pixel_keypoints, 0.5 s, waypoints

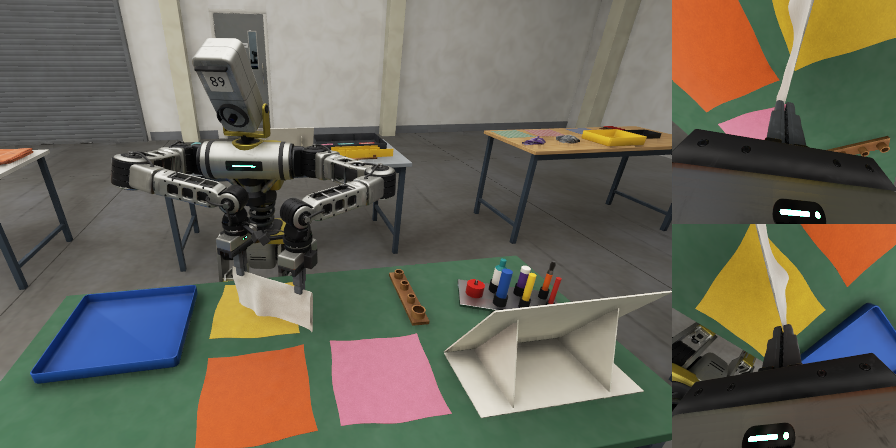R -258 126 999, -1 90 44, -43 40 -81, 2. L -92 163 930, -1 90 44, 43 -40 81, 2. Base. Camera 738, 1 -90 -44

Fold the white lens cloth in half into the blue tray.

R401509500407565497404569504 L461532500465591497462595503 B500500373
